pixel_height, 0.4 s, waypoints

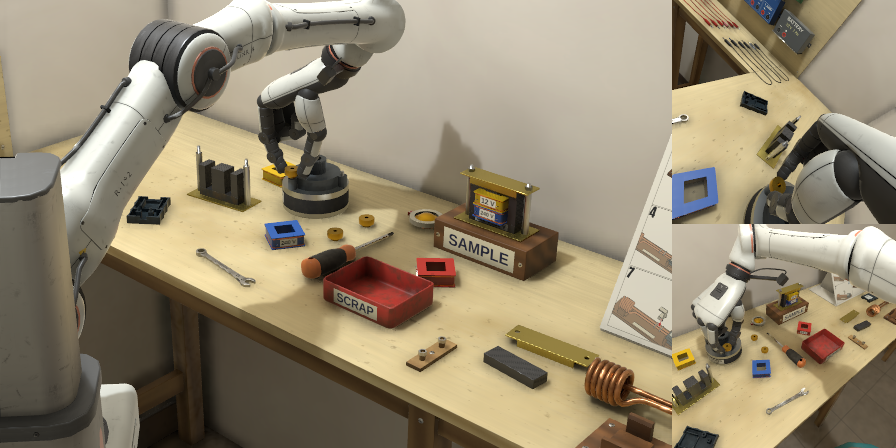R -68 712 1707, 1 100 2, -87 0 49, 8, tips 22 45 176, 22 87 178, 10 63 90, -14 59 81, -30 58 73. Base. Camera 799, 0 43 90, 100 -1 0

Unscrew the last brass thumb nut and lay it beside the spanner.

R291164087498466501492t499510497i502487496m499501499r499503498l500502499 B500500500
